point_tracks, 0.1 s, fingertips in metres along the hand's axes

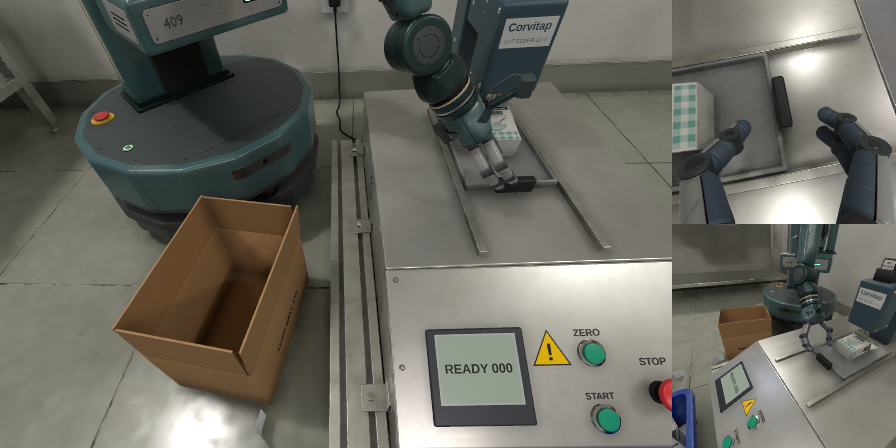R 252 -91 523, 68 56 48, -14 74 -66, 57, tips 0 -36 122, 10 35 123, -10 35 123. Camera 614, -5 -67 -74
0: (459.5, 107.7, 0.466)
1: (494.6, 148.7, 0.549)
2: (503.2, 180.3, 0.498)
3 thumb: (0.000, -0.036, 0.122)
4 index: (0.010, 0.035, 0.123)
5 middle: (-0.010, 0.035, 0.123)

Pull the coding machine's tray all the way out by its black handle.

0: (466.0, 120.6, 0.480)
1: (500.3, 162.4, 0.556)
2: (506.9, 186.2, 0.518)
3 thumb: (0.000, -0.028, 0.122)
4 index: (0.010, 0.028, 0.123)
5 middle: (-0.010, 0.028, 0.123)
